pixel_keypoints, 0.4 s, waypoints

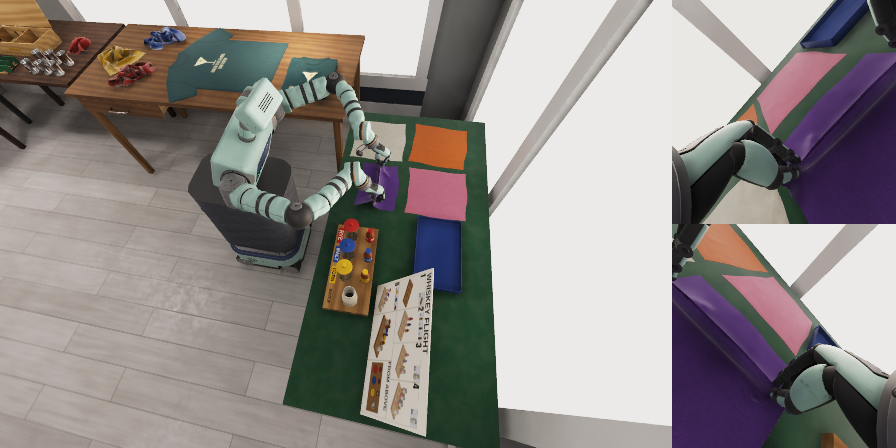R 169 -108 1293, 5 48 87, 98 14 -14, 0, tips 14 34 103, 17 45 105, 4 46 104. L 211 -275 1383, 6 48 87, -98 -13 14, 0, tips 14 -31 104, 22 -40 105, 4 -39 105. Base. Camera 1129, -6 -48 -87

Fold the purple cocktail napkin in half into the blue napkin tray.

R540433491t501511496i500492496m500496498 L548378492543406492547406493t500485493i493511495m500504497 B499501500
